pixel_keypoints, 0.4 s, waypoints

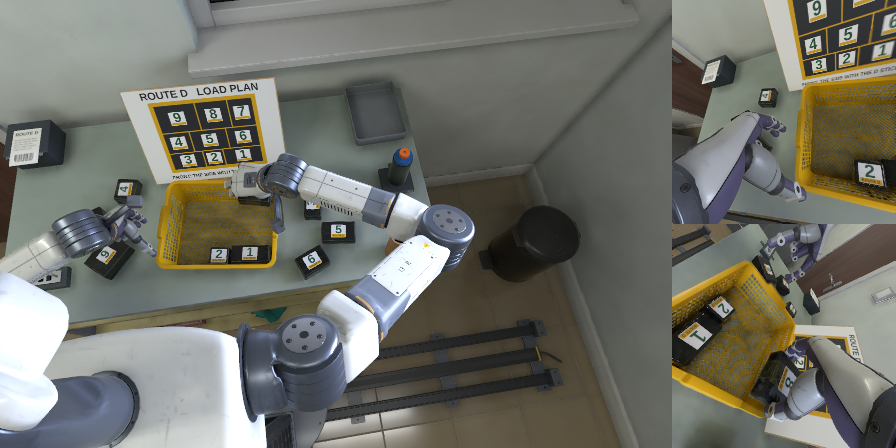R -202 -80 998, -1 3 100, -100 -6 0, 73, tips 15 3 125, 23 91 126, 6 91 125, -10 42 56, -22 42 51. L -450 29 945, 27 46 84, 53 66 -53, 90, tips 15 6 124, 24 -99 125, 6 -99 125, -10 -40 66, -22 -39 59. Base. Camera 1052, 1 -36 -93

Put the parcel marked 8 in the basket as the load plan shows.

R376453518405460516374461515t501525499i499488501m500487498r500500500l500500500 L239500504290542528267505502t500500500i500501500m500500500r500500500l500500499 B500500500
